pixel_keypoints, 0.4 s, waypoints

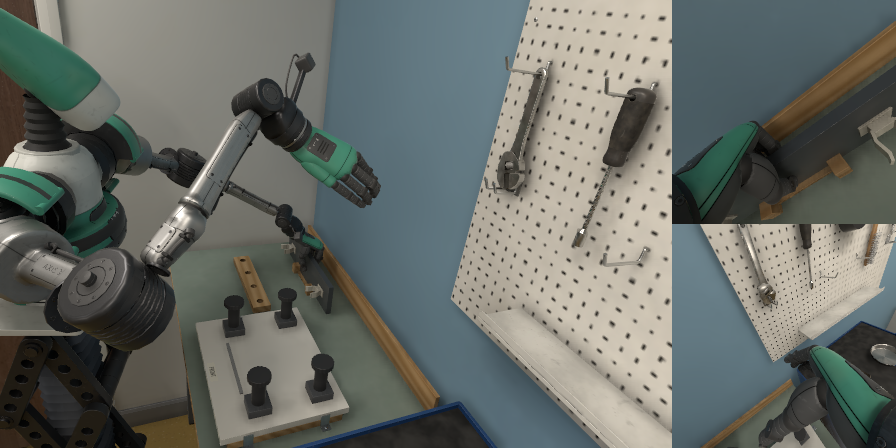R 17 -88 820, 18 32 93, 87 40 -30, 96, tips 15 -12 123, 21 106 124, 4 106 125, -13 107 122, -28 104 102. L -85 149 1575, -10 90 43, -93 7 -37, 14, tips 15 -24 125, 21 -53 126, 4 -53 126, -13 -53 122, -28 -53 109. Base. Camera 852, 11 -89 -44

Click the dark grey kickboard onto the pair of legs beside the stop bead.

R496378500481409500537444500 L477510495472556497478556493t505455479i498525487m501509494r501507497l501505499 B500500500
